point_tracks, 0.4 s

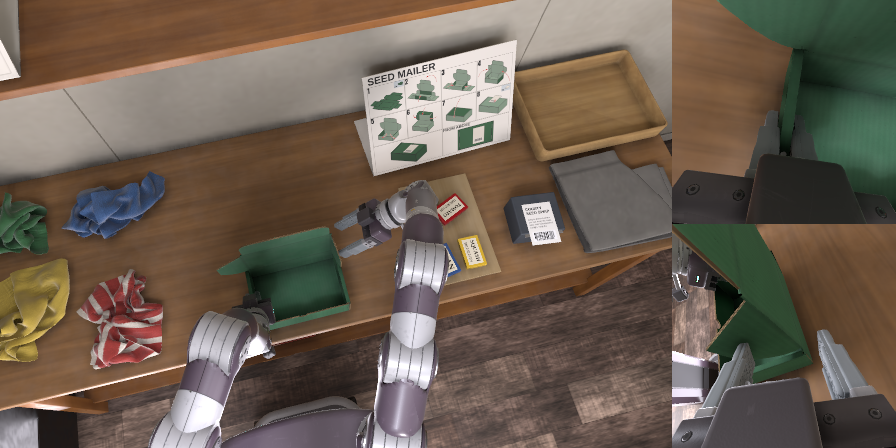R 18 36 1308, -76 42 50, -11 -84 54, 68. L -210 191 1368, -15 -26 95, 97 -22 10, 13. Base. Camera 1390, 0 -37 -93
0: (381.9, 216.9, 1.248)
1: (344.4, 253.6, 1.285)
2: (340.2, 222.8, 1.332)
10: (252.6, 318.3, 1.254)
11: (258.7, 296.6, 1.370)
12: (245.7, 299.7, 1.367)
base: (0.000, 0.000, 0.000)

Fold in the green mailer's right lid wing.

0: (362.9, 215.9, 1.243)
1: (326.4, 244.6, 1.295)
2: (323.1, 232.3, 1.309)
10: (253.0, 318.2, 1.253)
11: (258.1, 296.7, 1.369)
12: (247.1, 299.3, 1.367)
